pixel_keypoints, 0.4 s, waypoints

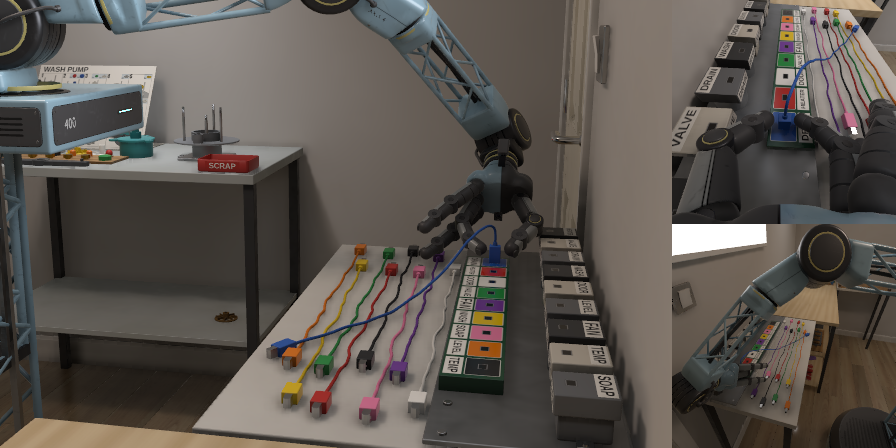R 258 33 1395, -17 70 -69, -98 -4 20, 26, tips 0 -26 175, 30 114 166, 0 24 177, -30 114 166. Base. Camera 394, 0 -97 -22

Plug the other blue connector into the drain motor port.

R661444504674519504642517504t500499500i500511491m500501501r500509493
